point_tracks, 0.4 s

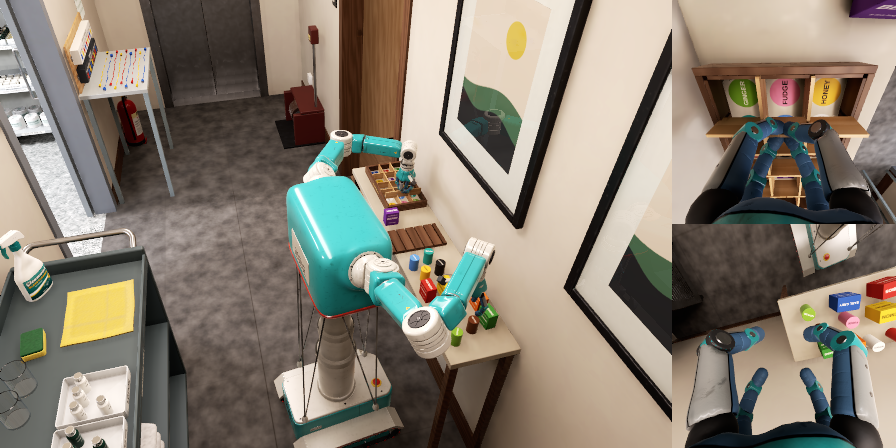R 385 240 1488, 1 77 64, 72 -46 53, 59, tips 0 -36 123, 36 0 123, 0 36 123, -36 0 123. L 304 -151 2268, -2 73 68, -52 58 -63, 2, tips 0 7 121, 8 0 123, 0 -8 122, -8 0 122. Base. Camera 2276, -1 -76 -65
0: (472.4, 276.1, 1.411)
1: (457.9, 312.0, 1.467)
2: (473.4, 297.4, 1.509)
3: (0.000, -0.036, 0.123)
4: (0.036, 0.000, 0.123)
5: (0.000, 0.036, 0.123)
6: (-0.036, 0.000, 0.123)
10: (405.8, 167.8, 2.186)
11: (401.7, 190.7, 2.261)
12: (403.8, 188.0, 2.275)
13: (0.000, 0.007, 0.121)
14: (0.008, 0.000, 0.123)
15: (0.000, -0.008, 0.122)
16: (-0.008, 0.000, 0.122)
base: (0.000, 0.000, 0.000)

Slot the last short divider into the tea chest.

0: (472.5, 276.1, 1.411)
1: (457.8, 312.0, 1.467)
2: (473.5, 297.3, 1.509)
3: (0.000, -0.036, 0.122)
4: (0.037, 0.000, 0.123)
5: (0.000, 0.037, 0.123)
6: (-0.037, 0.000, 0.123)
10: (405.6, 167.8, 2.190)
11: (401.7, 190.4, 2.266)
12: (403.8, 188.1, 2.278)
13: (0.000, -0.012, 0.107)
14: (-0.029, -0.003, 0.084)
15: (0.000, 0.027, 0.085)
16: (0.027, -0.003, 0.087)
